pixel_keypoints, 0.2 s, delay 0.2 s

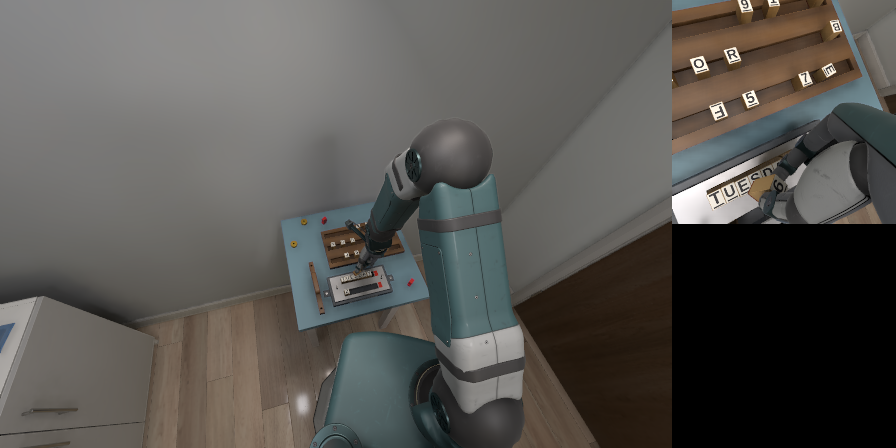R 79 146 874, -47 76 46, 61 -9 78, 2, tips 15 35 124, 17 59 125, 6 44 64. Base. Head 14 56. Camera 899, 0 -56 -83

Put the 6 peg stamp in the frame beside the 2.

R545553479520587490523588479t503515495i502486495m500500499
